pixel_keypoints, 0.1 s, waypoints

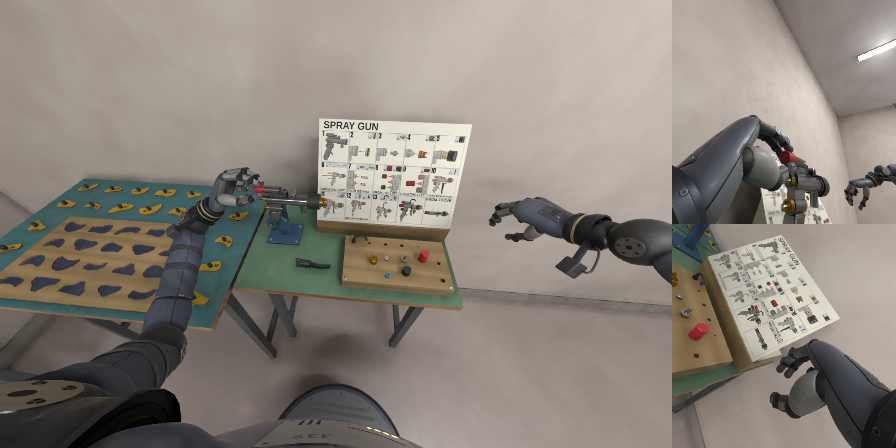R 419 11 561, 4 31 95, -51 -81 28, 30, tips 15 24 125, 24 69 126, 6 69 125, -10 40 66, -22 39 59. L -192 -85 545, 100 5 -7, -2 93 37, 12, tips 17 -33 124, 24 -60 125, 6 -59 125, -10 -41 57, -22 -41 52. Base. Camera 1395, 0 -67 -74

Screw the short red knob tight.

R704478501673519497656491502t500500500i499501500m500500500r500500500l500500500 L373443502421452497419440505t500501500i501500500m500499500r500501500l500500500 B500500500
